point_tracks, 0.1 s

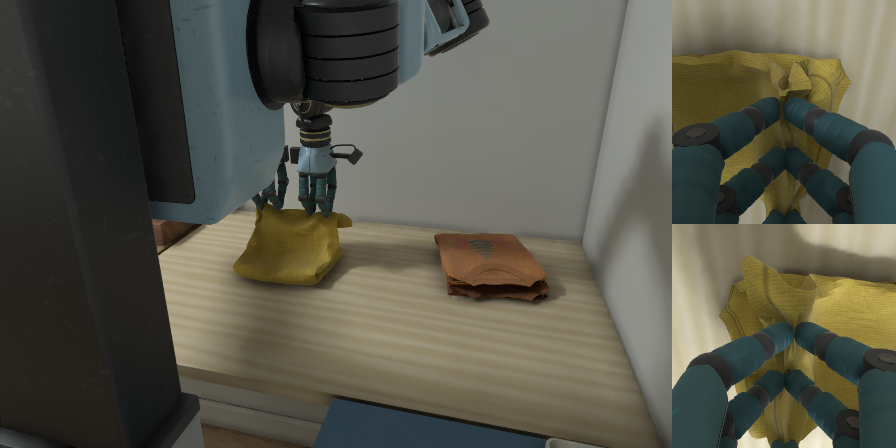R -34 -34 992, 4 90 43, -30 42 -86, 0, tips 19 -1 131, 19 14 131, -19 7 133, -19 -7 133. L -138 -46 1021, 4 90 43, 30 -42 86, 0, tips 19 7 131, 19 -8 133, -19 -3 132, -19 6 132. Base. Camera 465, -2 -93 -38
0: (315.3, 149.2, 0.941)
1: (320.1, 204.4, 1.001)
2: (316.9, 208.2, 0.984)
3: (0.019, -0.001, 0.131)
4: (0.019, 0.014, 0.131)
5: (-0.019, 0.007, 0.133)
6: (-0.019, -0.007, 0.133)
10: (263.3, 145.3, 0.970)
11: (271.3, 199.1, 1.030)
12: (267.3, 202.8, 1.013)
13: (0.019, 0.007, 0.131)
14: (0.019, -0.008, 0.133)
15: (-0.019, -0.003, 0.132)
16: (-0.019, 0.006, 0.132)
base: (0.000, 0.000, 0.000)

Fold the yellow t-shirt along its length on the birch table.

0: (310.4, 136.8, 0.907)
1: (315.3, 195.1, 0.965)
2: (311.8, 198.8, 0.948)
3: (0.018, 0.028, 0.109)
4: (0.019, -0.030, 0.098)
5: (-0.019, -0.037, 0.094)
6: (-0.019, 0.037, 0.093)
10: (256.9, 133.5, 0.937)
11: (265.0, 190.2, 0.996)
12: (260.8, 193.7, 0.979)
13: (0.019, -0.024, 0.110)
14: (0.019, 0.038, 0.094)
15: (-0.019, 0.038, 0.093)
16: (-0.019, -0.036, 0.095)
base: (0.000, 0.000, 0.001)
